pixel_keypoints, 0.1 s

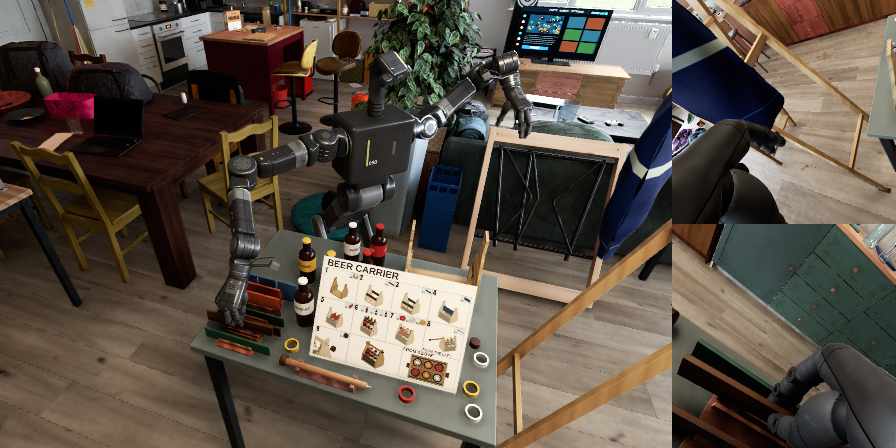R -286 283 1163, -2 81 58, -33 55 -77, 2, tips 15 38 125, 25 54 126, 7 55 125, -10 41 58, -21 40 52. L 617 -336 1388, -1 81 59, -44 -53 73, 96, tips 15 12 123, 24 -105 124, 6 -106 125, -10 -40 66, -21 -39 60. Base. Camera 993, 1 -81 -59

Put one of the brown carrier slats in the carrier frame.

R398595496404636493401640499t501512496i498494497m499496498r500501498l500501499 L682306500660349500685366500t500500500i499500500m500500500r500500500l500499499 B500500500
